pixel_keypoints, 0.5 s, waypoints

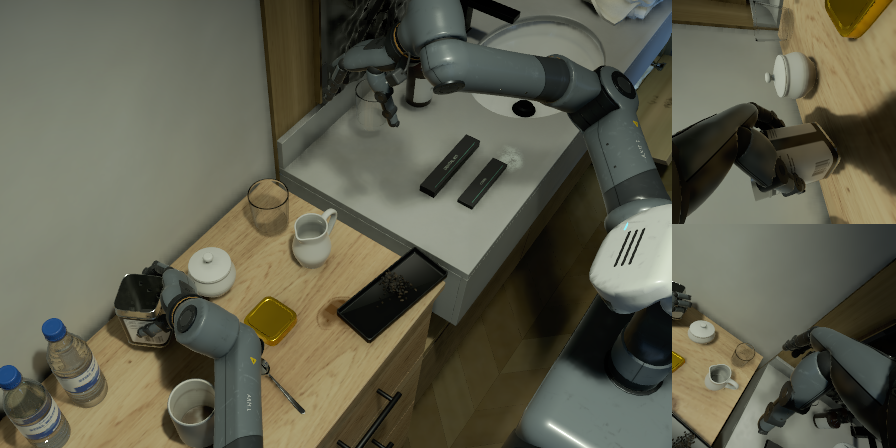R 43 -192 1176, 0 63 78, -80 -47 37, 96, tips 17 -13 122, 29 106 124, 6 107 125, -18 107 121. L -315 144 1254, -76 33 56, -12 78 -62, 68, tips 17 -2 124, 27 -87 125, 6 -88 125, -16 -88 121. Camera 1154, 0 -63 -78

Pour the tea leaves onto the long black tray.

R528229500 L351602518302657521313604513t501481500i499511500m500506499r500503500
